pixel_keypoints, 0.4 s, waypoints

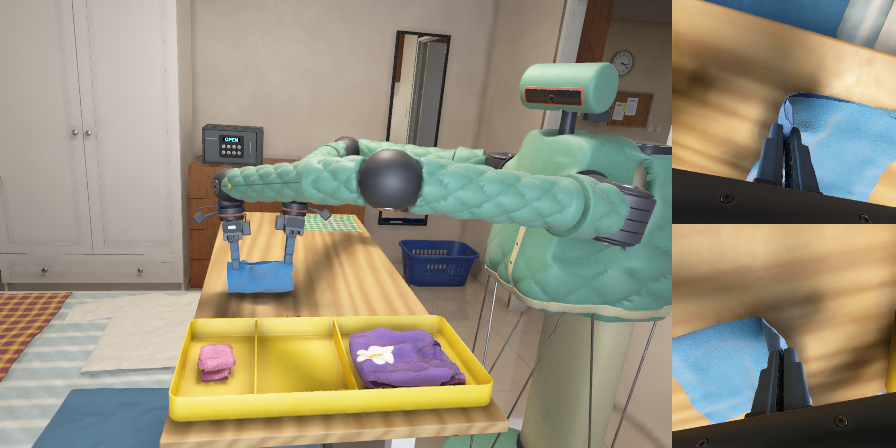R -127 94 1218, -14 99 10, 21 13 -97, 3. L -263 107 1206, 6 99 13, -19 -12 97, 5. Base. Camera 546, 7 -96 -28

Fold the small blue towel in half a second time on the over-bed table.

R456479528450543523452545517 L396486523400552513400553519 B500500500
